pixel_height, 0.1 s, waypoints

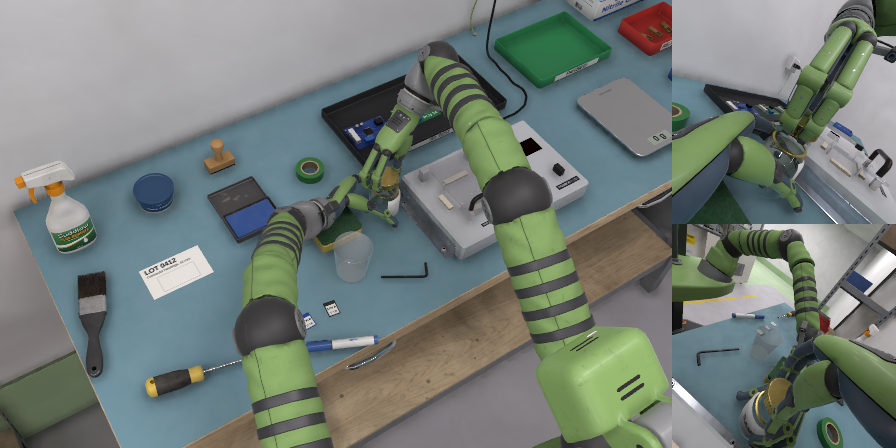R 133 1143 1003, -7 99 -8, -71 -11 -70, 52, tips 14 7 147, 24 74 144, 6 75 145. L 146 1221 987, 89 46 3, -4 16 -99, 59, tips 14 -9 148, 24 -82 144, 6 -85 146. Camera 1248, 2 79 61, 100 -3 0

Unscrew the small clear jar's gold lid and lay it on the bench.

R391170136501511498485t503543499i496467488m500479493 L391207027500500500497t499501500i500500500m500499501
